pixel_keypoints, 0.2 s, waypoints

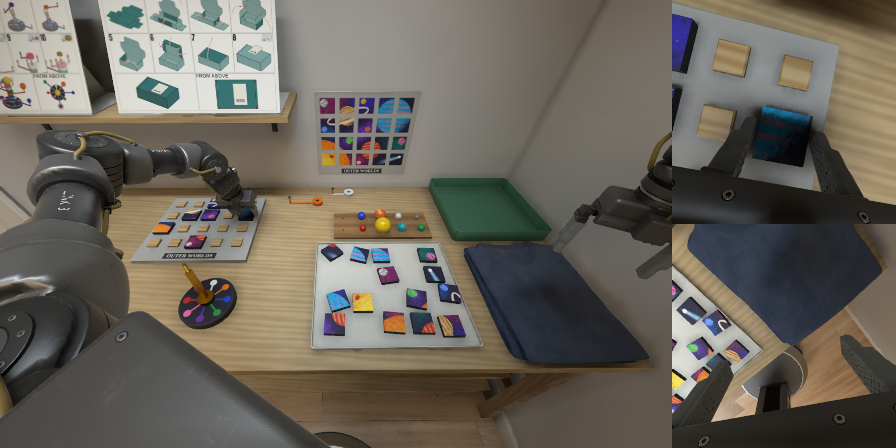R 462 57 436, 0 73 68, 88 33 -35, 110. L -318 -41 886, 0 39 92, 100 0 0, 56. Base. Head 29 43. Camera 610, 0 -73 -68

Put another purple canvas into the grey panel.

R823466499 L395446474422473477396473477 B500500500
